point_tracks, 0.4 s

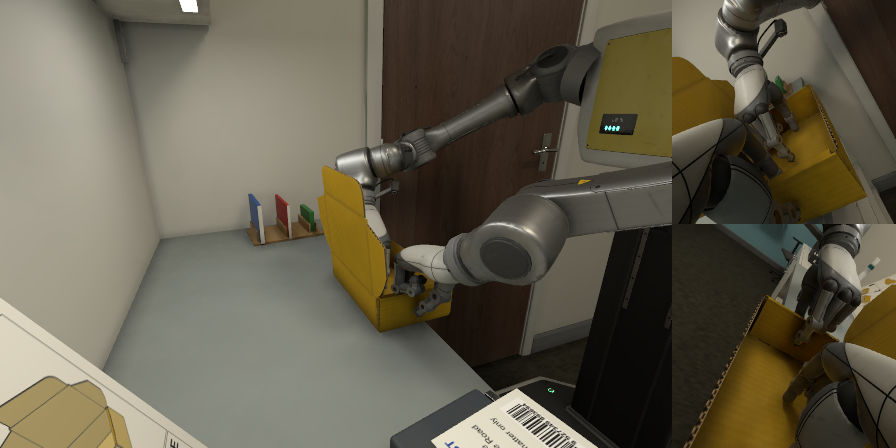R 79 110 681, 3 95 32, 14 31 -94, 43, tips 12 10 133, 17 90 135, 7 47 78, -11 43 70. L 130 133 553, -11 84 52, 52 50 -69, 2, tips 17 -41 133, 17 -69 134, 7 -49 68, -11 -46 60. Base. Camera 343, -2 -95 -32
0: (374.7, 220.9, 0.642)
1: (370.6, 270.6, 0.710)
2: (378.4, 285.0, 0.651)
3: (0.012, 0.010, 0.133)
4: (0.017, 0.090, 0.135)
5: (0.007, 0.047, 0.078)
6: (-0.011, 0.043, 0.070)
10: (433.8, 244.7, 0.490)
11: (418.8, 308.6, 0.545)
12: (409.8, 299.9, 0.560)
13: (0.017, -0.041, 0.133)
14: (0.017, -0.069, 0.134)
15: (0.007, -0.049, 0.068)
16: (-0.011, -0.046, 0.060)
base: (0.000, 0.000, 0.000)

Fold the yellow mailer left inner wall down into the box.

0: (374.5, 226.7, 0.647)
1: (370.7, 275.3, 0.715)
2: (378.4, 290.2, 0.657)
3: (0.012, 0.009, 0.134)
4: (0.016, 0.090, 0.135)
6: (-0.011, 0.044, 0.070)
10: (443.6, 251.4, 0.474)
11: (418.9, 308.7, 0.543)
12: (411.0, 299.3, 0.555)
13: (0.020, -0.070, 0.119)
14: (0.022, -0.039, 0.121)
